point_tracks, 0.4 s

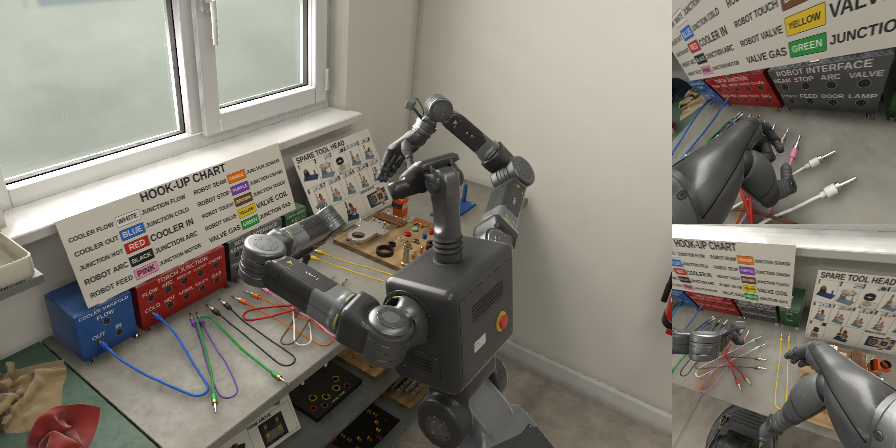R 170 -138 1635, -16 97 -16, -71 -1 71, 96, tips 15 -12 123, 21 106 124, 4 106 125, -13 107 122, -28 104 102. L -129 132 1668, -3 75 66, 100 0 5, 8, tips 17 -30 106, 18 -64 108, 6 -44 74, -10 -40 66, -21 -39 59. Base. Camera 974, 2 -88 -47
0: (400.9, 134.5, 1.654)
1: (411.1, 173.4, 1.594)
2: (379.2, 175.7, 1.676)
3: (0.015, -0.012, 0.123)
4: (0.021, 0.106, 0.124)
5: (0.004, 0.106, 0.125)
6: (-0.013, 0.107, 0.122)
7: (-0.028, 0.104, 0.102)
10: (289.7, 238.0, 1.589)
11: (295.3, 268.4, 1.669)
12: (285.5, 268.5, 1.667)
13: (0.017, -0.030, 0.106)
14: (0.018, -0.064, 0.108)
15: (0.006, -0.044, 0.074)
16: (-0.010, -0.040, 0.066)
17: (-0.021, -0.039, 0.059)
base: (0.000, 0.000, 0.000)

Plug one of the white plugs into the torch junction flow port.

10: (289.3, 240.1, 1.597)
11: (295.4, 270.4, 1.676)
12: (285.5, 270.3, 1.675)
14: (0.018, -0.064, 0.107)
15: (0.006, -0.043, 0.074)
base: (0.000, 0.000, -0.001)
